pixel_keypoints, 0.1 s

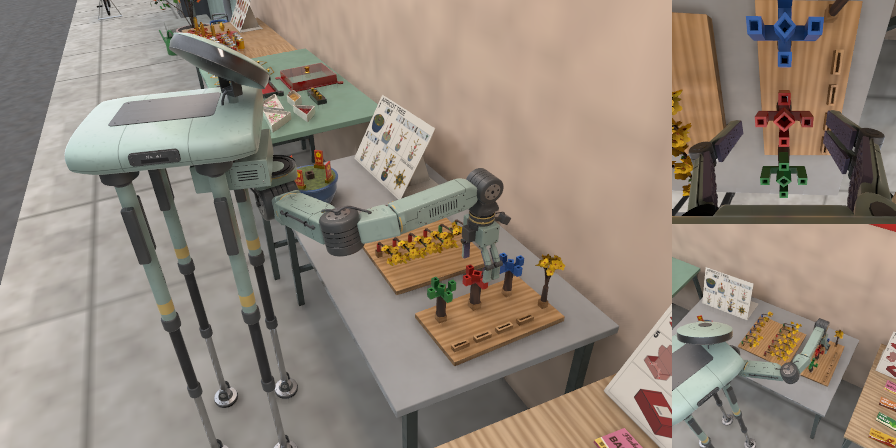R 379 111 1408, 9 83 55, 39 48 -79, 99. Base. Camera 1070, -8 -83 -56

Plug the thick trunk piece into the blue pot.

R643513506627550506654586507 B500500500
